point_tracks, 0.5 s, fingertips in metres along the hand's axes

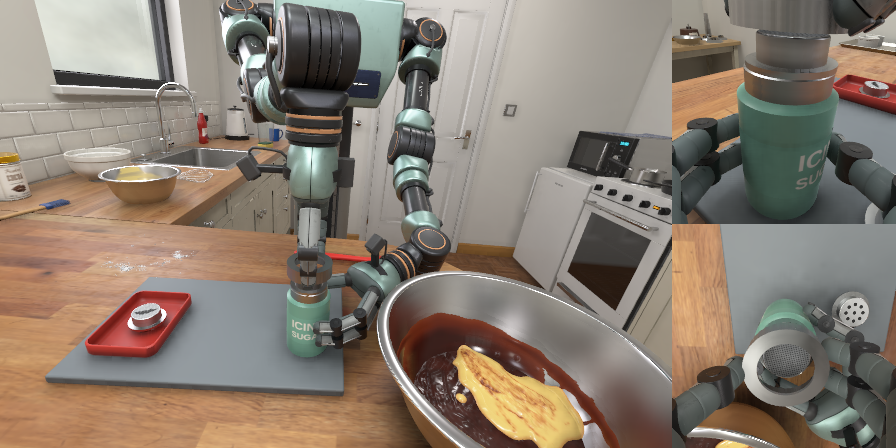R -33 48 383, -6 92 38, -3 -38 92, 49, tips 0 -33 145, 12 33 146, -12 33 146. L -34 128 421, -82 33 -47, -57 -35 74, 51, tips 0 35 145, 12 -33 146, -12 -33 146. Base. Camera 1249, 6 -92 -38
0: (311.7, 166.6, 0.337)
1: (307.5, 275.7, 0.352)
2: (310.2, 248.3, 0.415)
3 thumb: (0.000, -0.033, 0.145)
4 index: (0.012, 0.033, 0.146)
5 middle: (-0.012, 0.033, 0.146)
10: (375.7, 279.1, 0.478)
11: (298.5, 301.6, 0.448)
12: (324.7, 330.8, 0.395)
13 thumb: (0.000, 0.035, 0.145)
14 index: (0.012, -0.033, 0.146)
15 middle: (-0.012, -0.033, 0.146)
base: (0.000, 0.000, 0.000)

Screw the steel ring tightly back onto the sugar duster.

0: (310.5, 188.8, 0.347)
1: (306.8, 290.4, 0.368)
2: (309.0, 267.4, 0.418)
3 thumb: (0.000, 0.000, 0.133)
4 index: (0.012, 0.006, 0.139)
5 middle: (-0.012, 0.006, 0.139)
10: (375.7, 279.0, 0.478)
11: (300.9, 304.1, 0.442)
12: (321.7, 327.3, 0.400)
13 thumb: (0.000, 0.001, 0.134)
14 index: (0.012, -0.006, 0.137)
15 middle: (-0.012, -0.006, 0.137)
